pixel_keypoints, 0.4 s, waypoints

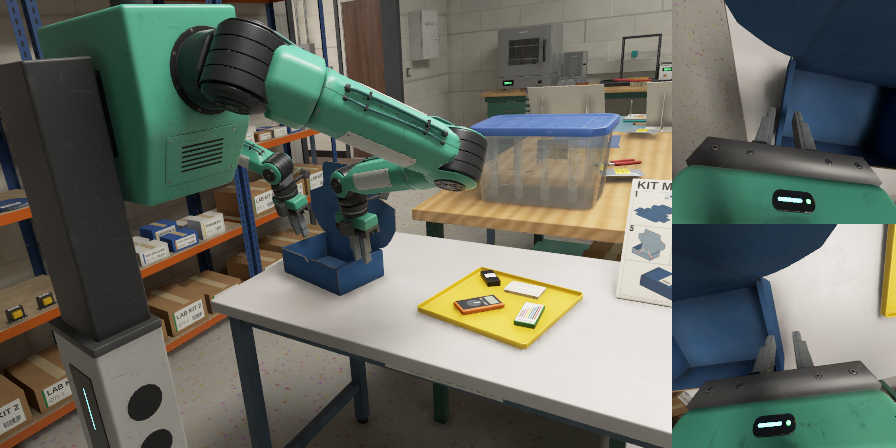R 68 84 1323, 17 91 38, 65 19 -73, 26. L -101 22 1511, 29 84 46, 65 18 -74, 26. Base. Camera 590, -9 -94 -31

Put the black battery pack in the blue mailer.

R525474481526537481539542480 L450441497468497497459492497 B500500500
